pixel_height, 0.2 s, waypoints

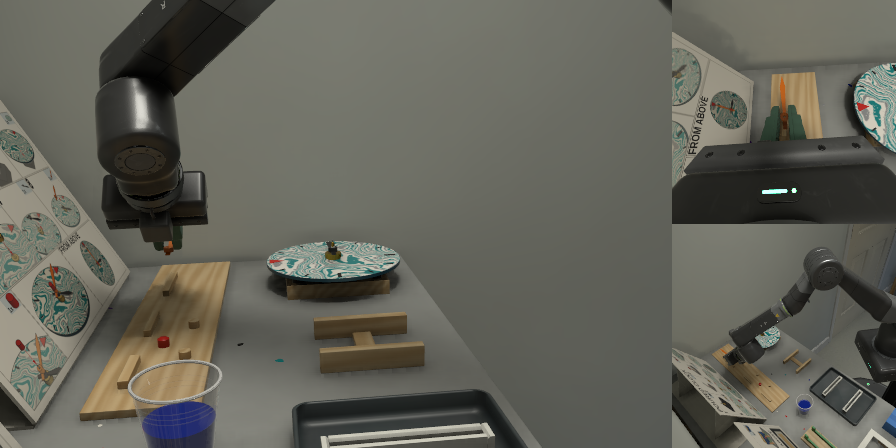R -219 198 789, -12 67 74, 99 1 15, 11. Camera 275, -1 23 97, 100 3 0

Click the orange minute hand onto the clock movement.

R189224093502475497489
